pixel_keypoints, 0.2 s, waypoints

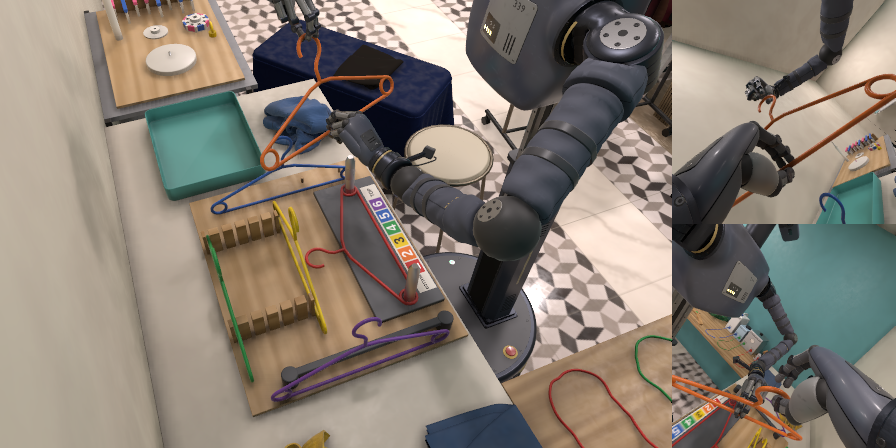R -59 -379 1090, 34 85 41, 59 15 -80, 17, tips 15 31 124, 24 63 125, 6 63 125, -10 41 60, -22 40 54. L -1 -206 1183, -64 -17 75, 30 84 45, 3, tips 15 -37 124, 23 -55 125, 6 -55 125, -10 -43 56, -22 -42 51. Base. Camera 1111, 0 -64 -77

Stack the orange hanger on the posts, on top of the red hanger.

R447132500463217502475213498t500499500i500500500m500500500r500500504l501499503 L537360500500362499497351501t501485494i499508497m500507496r500499500l500500500 B500500500
